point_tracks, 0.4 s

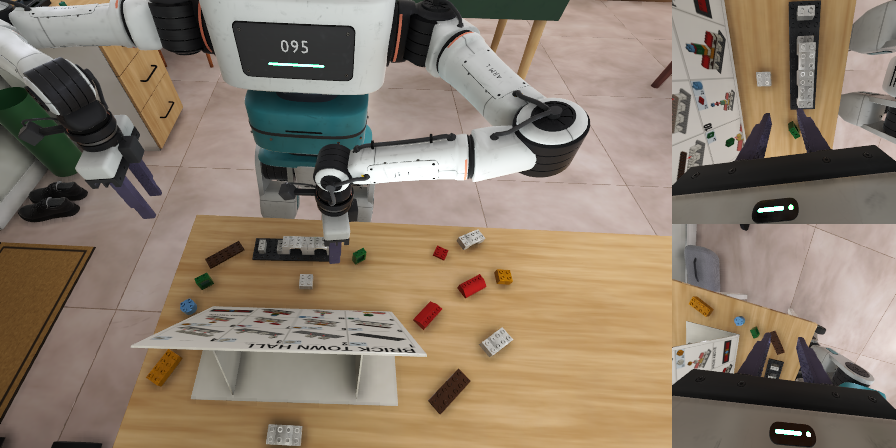R -383 -46 660, 0 56 83, -10 -83 56, 48. L -6 54 734, -1 56 83, -9 -83 56, 48. Base. Camera 741, 1 -56 -83
0: (116.6, 158.4, 0.560)
1: (145.6, 214.0, 0.641)
2: (153.1, 188.0, 0.679)
10: (332.8, 216.5, 0.634)
11: (331.2, 234.2, 0.752)
12: (333.8, 259.9, 0.715)
base: (0.000, 0.000, 0.000)

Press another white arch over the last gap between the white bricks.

0: (116.8, 158.5, 0.560)
1: (145.7, 214.1, 0.641)
2: (153.2, 188.1, 0.679)
10: (380.1, 236.0, 0.608)
11: (369.1, 251.4, 0.726)
12: (377.6, 278.4, 0.689)
